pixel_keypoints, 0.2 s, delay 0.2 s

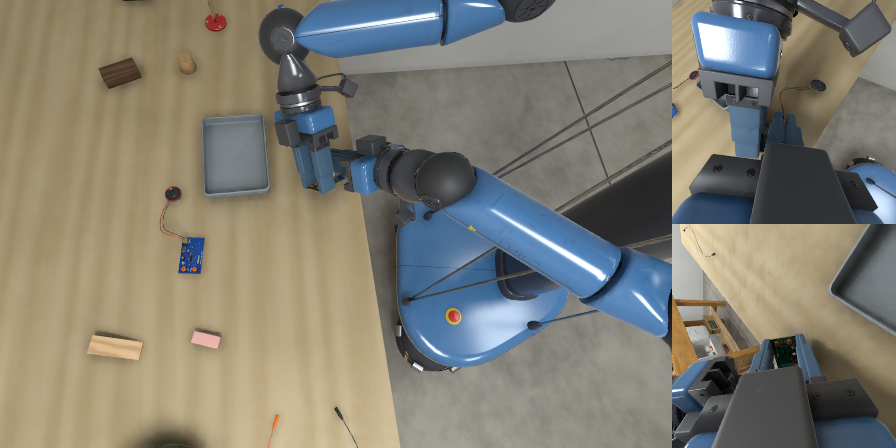R -30 -71 674, 18 86 47, -66 -25 71, 34. L -5 -110 682, -66 -24 71, 73 -41 54, 5. Camera 650, 7 -32 -95

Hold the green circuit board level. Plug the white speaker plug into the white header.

R465330502489440507473432497 L547423508500403505491410510
